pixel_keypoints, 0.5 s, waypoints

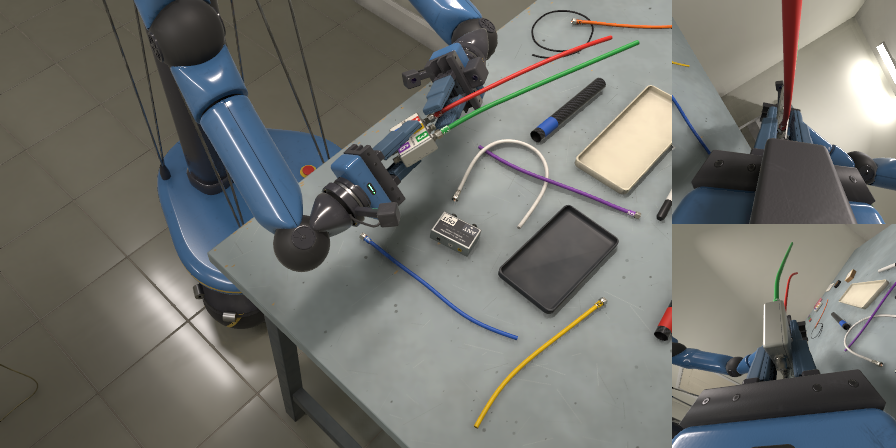R 112 -121 940, 71 -66 26, 54 74 40, 24. L 149 -157 958, -36 65 -66, -54 -73 -42, 21. Base. Camera 932, -1 -56 -83

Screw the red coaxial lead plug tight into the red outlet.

R519451500574360504581378495 L608234468597324492605347508 B500500500
